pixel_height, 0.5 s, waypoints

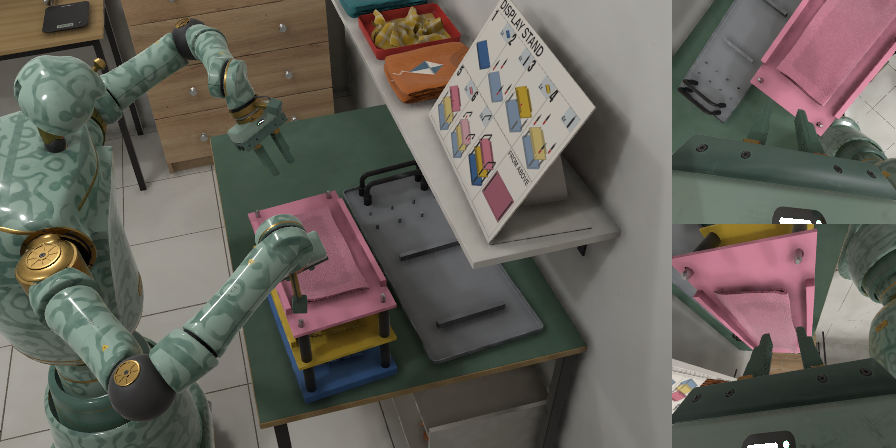R -131 929 904, 0 83 55, -92 21 -33, 35. L -176 910 1193, 40 90 -17, -71 19 -68, 33. Base. Camera 1237, -5 67 74, 100 7 0

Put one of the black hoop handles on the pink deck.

R302267309514493514500 L298152309486466493497 B500500500
